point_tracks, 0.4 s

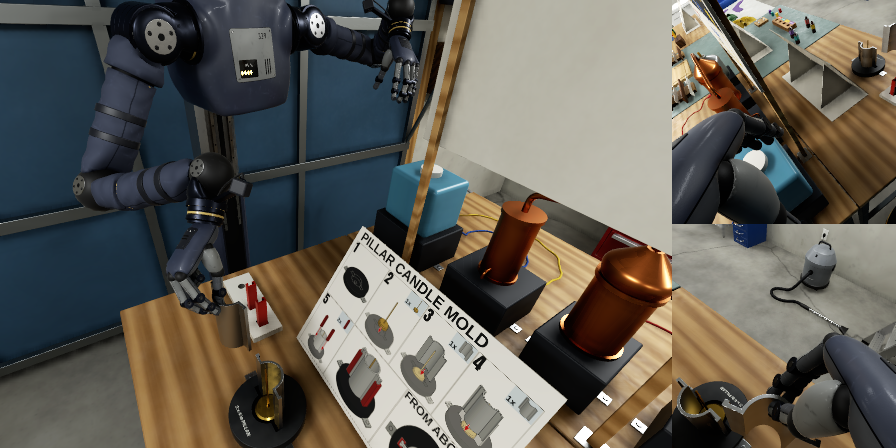R -202 135 575, 32 89 33, -61 46 -65, 0, tips 15 40 125, 24 53 125, 6 53 126, -10 43 56, -22 42 51. L 134 -356 918, -31 83 46, -35 -55 76, 96, tips 15 12 123, 21 -106 124, 4 -106 125, -13 -107 122, -28 -104 102. Base. Camera 1511, 7 -82 -56
0: (180.6, 241.2, 0.536)
1: (219.1, 300.1, 0.582)
2: (209.1, 307.4, 0.569)
3: (0.015, 0.040, 0.125)
4: (0.024, 0.053, 0.125)
5: (0.006, 0.053, 0.126)
6: (-0.010, 0.043, 0.056)
7: (-0.022, 0.042, 0.051)
10: (403.1, 41.2, 0.863)
11: (375.6, 84.2, 0.962)
12: (395.5, 95.4, 0.874)
13: (0.015, 0.012, 0.123)
14: (0.021, -0.106, 0.124)
15: (0.004, -0.106, 0.125)
16: (-0.013, -0.107, 0.122)
17: (-0.028, -0.104, 0.102)
base: (0.000, 0.000, 0.000)

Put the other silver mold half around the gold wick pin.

0: (167.0, 292.4, 0.486)
1: (206.4, 356.0, 0.527)
2: (193.6, 364.2, 0.516)
3: (0.016, 0.051, 0.120)
4: (0.022, 0.048, 0.123)
5: (0.006, 0.048, 0.123)
6: (-0.010, 0.043, 0.055)
7: (-0.021, 0.042, 0.051)
10: (403.1, 41.3, 0.863)
11: (375.6, 84.3, 0.963)
12: (395.4, 95.4, 0.875)
